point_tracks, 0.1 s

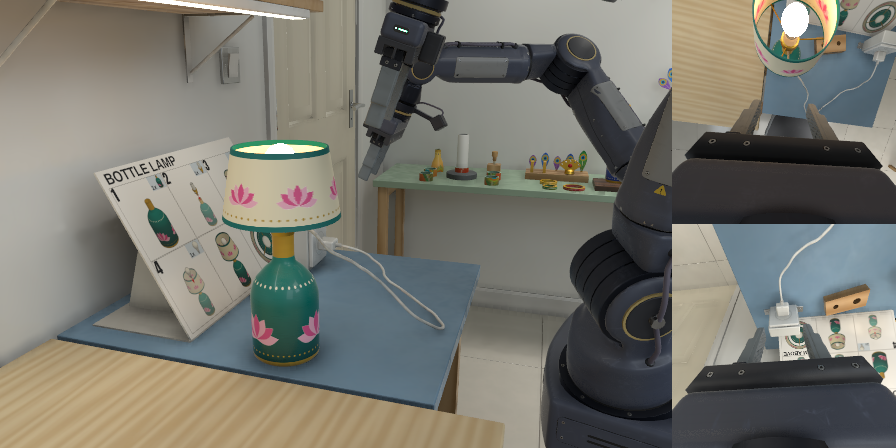R 66 -106 1171, -36 85 38, -33 26 -90, 54. L 58 -143 762, -29 88 37, 27 -29 92, 66. Camera 440, -1 -96 -28
0: (392.7, 113.6, 1.125)
1: (373.5, 166.1, 1.205)
2: (363.0, 172.9, 1.138)
10: (411.8, 18.0, 0.718)
11: (386.5, 108.3, 0.801)
12: (373.4, 116.5, 0.722)

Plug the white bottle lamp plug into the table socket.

done
